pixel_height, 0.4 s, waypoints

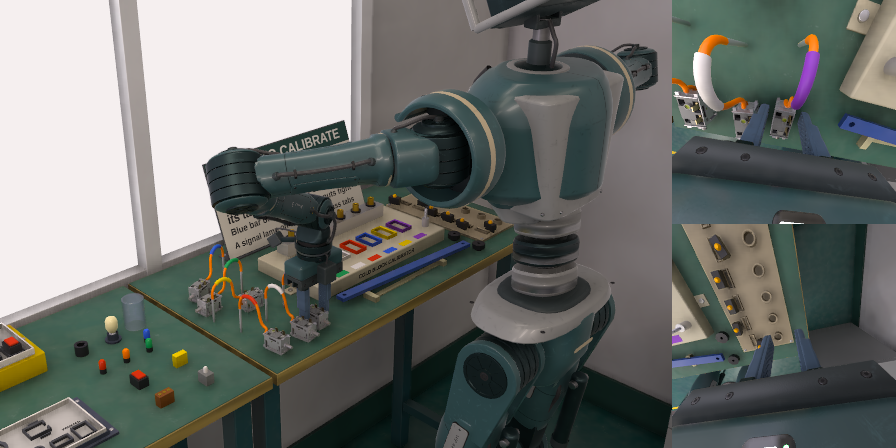R 371 722 1895, 0 100 1, 70 -1 71, 31. L -42 828 1397, 0 100 0, 69 0 73, 42. Base. Camera 849, 0 42 91, 100 0 0

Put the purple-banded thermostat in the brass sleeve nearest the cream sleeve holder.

R490165127 L313312017500500500474
